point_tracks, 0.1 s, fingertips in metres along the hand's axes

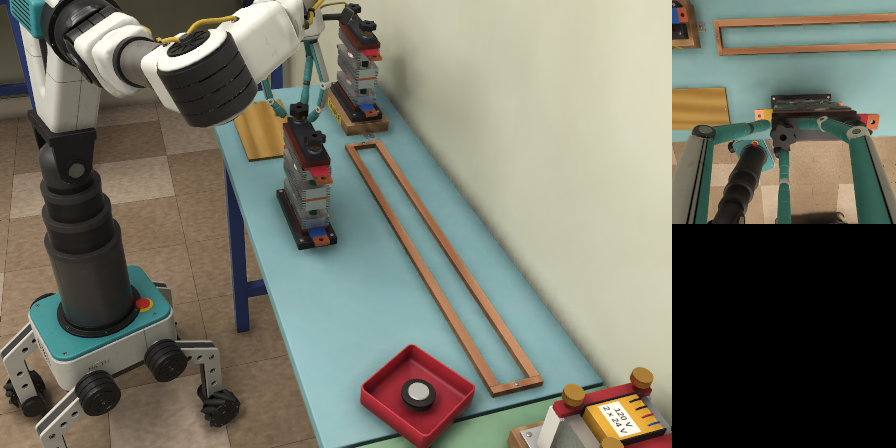R -66 -206 1262, -4 79 62, -25 59 -77, 46, tips 0 -29 199, 25 14 200, -25 15 199. Camera 828, 4 -79 -61
0: (298.7, 46.4, 1.188)
1: (303.5, 100.6, 1.287)
2: (293.0, 117.6, 1.237)
3 thumb: (0.000, -0.029, 0.199)
4 index: (0.025, 0.014, 0.200)
5 middle: (-0.025, 0.015, 0.199)

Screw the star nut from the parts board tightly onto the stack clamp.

0: (298.6, 46.7, 1.188)
1: (291.2, 101.0, 1.285)
2: (305.0, 117.8, 1.239)
4 index: (0.025, 0.015, 0.200)
5 middle: (-0.026, 0.015, 0.199)
